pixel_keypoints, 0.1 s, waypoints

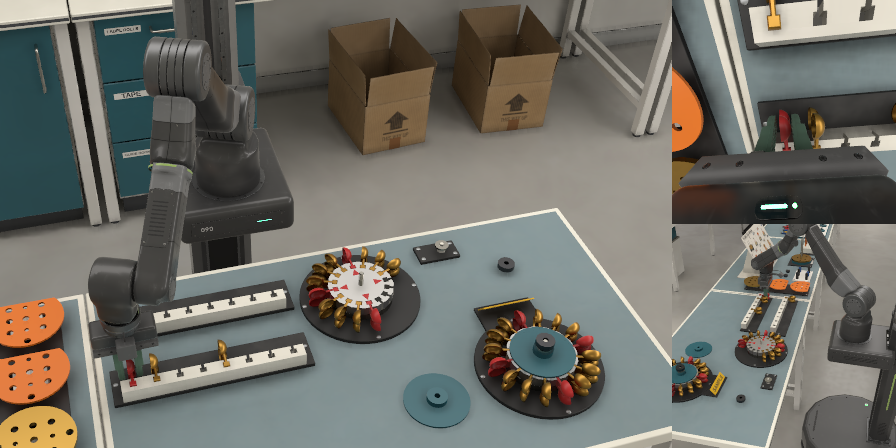R -371 264 1655, -3 76 66, 96 -17 24, 21. Base. Camera 1313, 3 -76 -65

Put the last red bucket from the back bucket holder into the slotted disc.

R289648500285719500307712500 B500500500
